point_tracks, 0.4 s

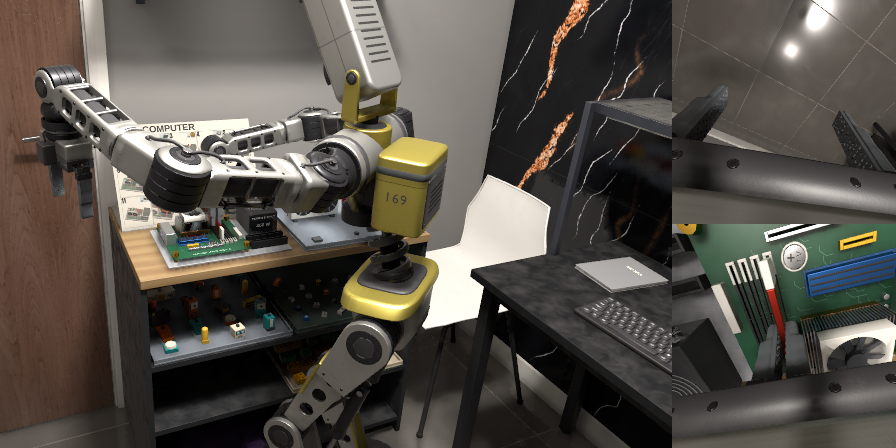R -333 -10 1741, -7 91 41, -89 12 -43, 6. L -477 -44 1137, -7 91 41, 69 35 -64, 110. Base. Camera 798, 7 -91 -41
0: (214.4, 178.9, 1.692)
1: (219.1, 219.0, 1.747)
2: (210.0, 220.1, 1.736)
10: (64.0, 134.7, 1.087)
11: (86.6, 210.9, 1.095)
12: (56.2, 187.7, 1.178)
base: (0.000, 0.000, 0.000)

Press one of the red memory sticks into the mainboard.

0: (214.7, 178.3, 1.690)
1: (218.4, 218.5, 1.744)
2: (211.4, 219.4, 1.736)
10: (63.6, 134.7, 1.087)
11: (86.4, 210.9, 1.096)
12: (55.9, 187.7, 1.178)
